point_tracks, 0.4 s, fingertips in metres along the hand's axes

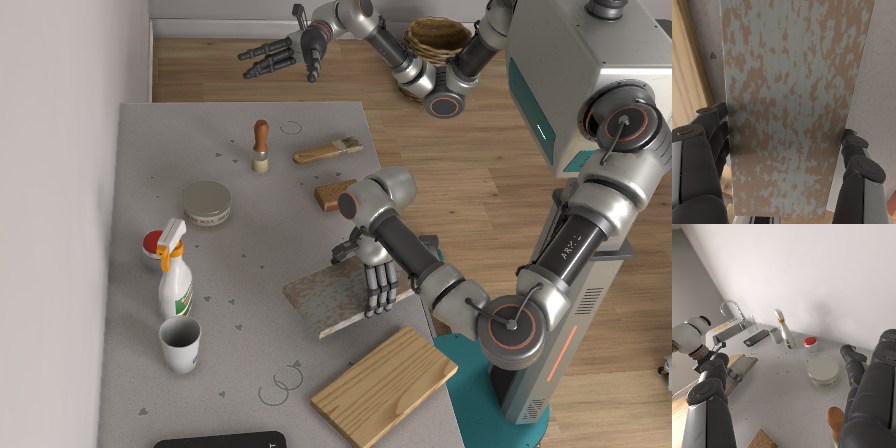R -113 -317 1632, -45 64 -62, -88 -18 44, 126, tips 0 -76 145, 23 102 130, 0 74 147, -23 102 130. L 43 116 1507, -22 75 62, -56 -62 55, 125, tips 0 75 144, 23 -67 146, 0 -67 146, -23 -67 146. Base. Camera 1193, 10 -71 -69
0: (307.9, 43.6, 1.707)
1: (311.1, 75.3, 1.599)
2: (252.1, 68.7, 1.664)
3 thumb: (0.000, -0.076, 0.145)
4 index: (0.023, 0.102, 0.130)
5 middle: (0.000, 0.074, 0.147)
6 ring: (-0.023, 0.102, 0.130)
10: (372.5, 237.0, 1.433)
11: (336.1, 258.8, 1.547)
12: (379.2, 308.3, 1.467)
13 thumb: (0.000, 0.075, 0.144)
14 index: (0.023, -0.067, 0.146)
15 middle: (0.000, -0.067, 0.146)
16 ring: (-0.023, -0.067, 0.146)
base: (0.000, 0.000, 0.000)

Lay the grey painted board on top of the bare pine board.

0: (307.9, 43.5, 1.707)
1: (311.1, 75.2, 1.600)
2: (252.2, 68.6, 1.665)
3 thumb: (0.000, -0.075, 0.145)
10: (388.8, 273.4, 1.367)
11: (349.9, 297.8, 1.474)
12: (396.0, 343.4, 1.408)
13 thumb: (0.000, 0.047, 0.151)
14 index: (0.023, -0.052, 0.149)
15 middle: (0.000, -0.052, 0.149)
16 ring: (-0.023, -0.053, 0.149)
